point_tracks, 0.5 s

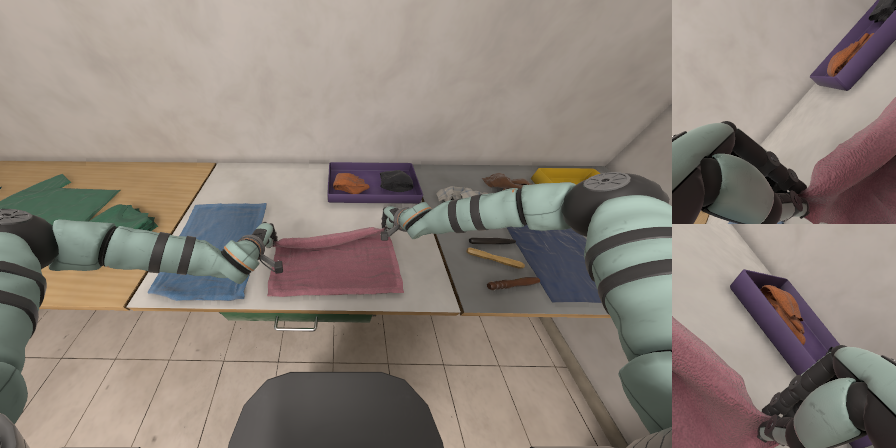R 162 9 730, -3 54 84, -18 -83 53, 0, tips 13 31 105, 18 43 106, 3 40 106. L -186 49 662, 2 35 94, -5 94 -35, 0, tips 12 -32 105, 19 -43 106, 4 -41 105. Base. Head 0 45. Camera 1437, 0 -66 -75
0: (394.2, 203.2, 0.629)
1: (385.7, 228.4, 0.725)
2: (383.8, 223.3, 0.736)
3: (0.013, 0.031, 0.105)
4: (0.018, 0.043, 0.106)
5: (0.003, 0.040, 0.106)
10: (258.4, 226.1, 0.550)
11: (271.6, 242.9, 0.659)
12: (272.6, 236.4, 0.666)
13: (0.012, -0.032, 0.105)
14: (0.019, -0.043, 0.106)
15: (0.004, -0.041, 0.105)
base: (0.000, 0.000, 0.000)
head: (-0.001, 0.787)

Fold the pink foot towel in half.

0: (402.0, 215.3, 0.579)
1: (390.6, 235.9, 0.683)
2: (389.3, 229.9, 0.692)
3: (0.019, 0.072, 0.078)
4: (0.014, 0.013, 0.087)
5: (0.005, 0.025, 0.096)
10: (258.5, 226.1, 0.550)
11: (271.6, 242.9, 0.659)
12: (272.6, 236.4, 0.666)
13: (0.019, -0.074, 0.078)
14: (0.014, -0.013, 0.086)
15: (0.004, -0.028, 0.097)
head: (-0.002, 0.788)
